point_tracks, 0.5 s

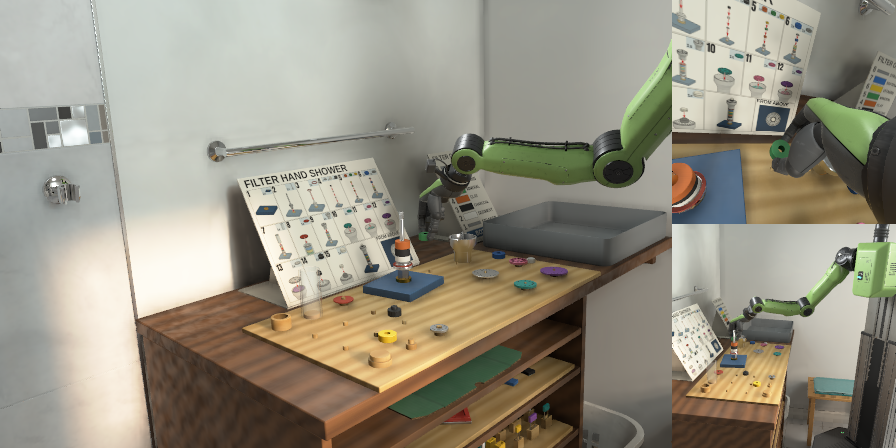R 209 21 1383, -15 98 16, -26 -19 95, 15, tips 15 25 124, 15 66 125, 7 44 67, -10 41 59. Base. Camera 427, -6 -98 -21
0: (434.4, 180.9, 1.364)
1: (428.5, 233.6, 1.366)
2: (422.4, 230.5, 1.399)
3: (0.015, 0.025, 0.124)
4: (0.015, 0.066, 0.125)
5: (0.007, 0.044, 0.067)
6: (-0.010, 0.041, 0.059)
base: (0.000, 0.000, 0.000)

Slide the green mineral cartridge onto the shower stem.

0: (420.8, 144.2, 1.272)
1: (415.1, 200.5, 1.277)
2: (410.0, 199.3, 1.294)
3: (0.016, 0.039, 0.121)
4: (0.017, 0.052, 0.121)
5: (0.007, 0.044, 0.064)
6: (-0.010, 0.042, 0.057)
